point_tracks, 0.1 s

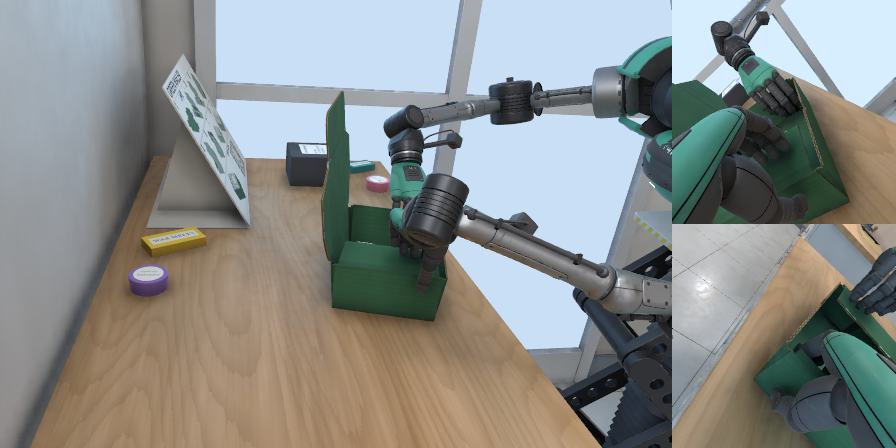R 148 25 1029, -7 94 34, 15 35 -93, 11, tips 19 46 121, 21 74 127, 3 70 126, -15 64 125, -28 58 109. L 126 63 798, -5 75 66, -11 66 -75, 48, tips 15 -16 124, 21 -79 126, 4 -78 125, -12 -78 122, -27 -81 109. Base. Camera 454, 8 -91 -41
0: (421.4, 174.3, 0.988)
1: (411.3, 233.0, 1.043)
2: (416.1, 239.1, 1.014)
3: (0.019, 0.046, 0.121)
4: (0.021, 0.074, 0.127)
5: (0.003, 0.070, 0.126)
6: (-0.015, 0.064, 0.125)
7: (-0.028, 0.058, 0.109)
10: (435.5, 202.9, 0.718)
11: (421.3, 283.5, 0.773)
12: (420.9, 250.1, 0.823)
13: (0.015, -0.016, 0.124)
14: (0.021, -0.079, 0.126)
15: (0.004, -0.078, 0.125)
16: (-0.012, -0.078, 0.122)
17: (-0.027, -0.081, 0.109)
base: (0.000, 0.000, 0.000)

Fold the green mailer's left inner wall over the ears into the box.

0: (420.8, 176.9, 0.989)
1: (411.9, 236.4, 1.040)
2: (414.8, 240.4, 1.021)
3: (0.017, 0.063, 0.112)
4: (0.022, 0.067, 0.126)
6: (-0.014, 0.062, 0.124)
7: (-0.025, 0.053, 0.108)
10: (433.0, 206.3, 0.735)
11: (420.1, 290.0, 0.776)
12: (418.9, 260.3, 0.831)
14: (0.021, -0.079, 0.125)
